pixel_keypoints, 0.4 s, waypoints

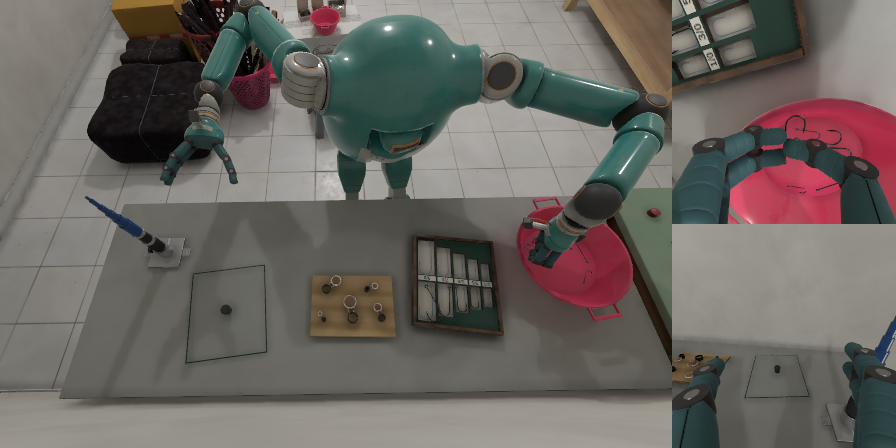R -317 -108 702, 4 95 -30, -99 0 -12, 126, tips 0 -75 146, 12 74 147, -12 74 147. L 523 77 784, 7 51 86, 40 -80 45, 0, tips 0 8 129, 12 -6 130, -12 -5 130. Base. Camera 1567, -1 -44 -90

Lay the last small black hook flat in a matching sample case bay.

R369364500i500500500m500500500 L699515490674542493678552491t500498499i500501499m500501500
